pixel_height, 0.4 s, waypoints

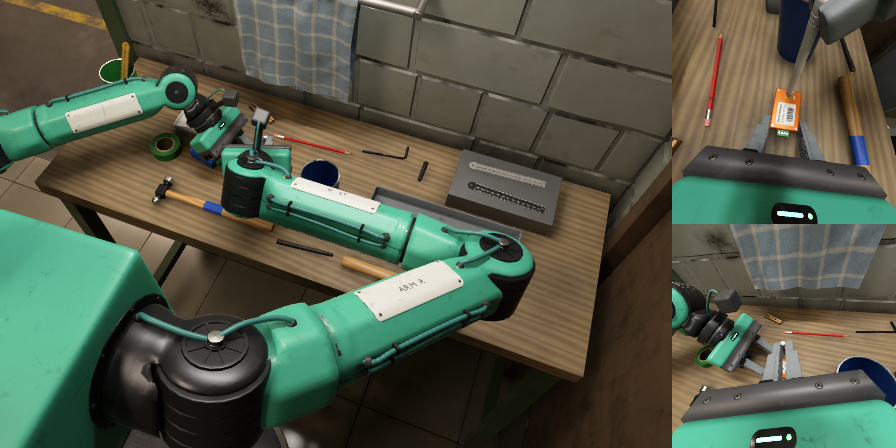R -125 781 666, 2 52 86, 100 0 -2, 6. L -166 893 699, 59 74 -32, -47 0 -88, 39. Base. Camera 911, 1 85 53, 100 -1 0

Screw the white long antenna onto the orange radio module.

R266144128500500500494 L251166018500501500490 B500500500
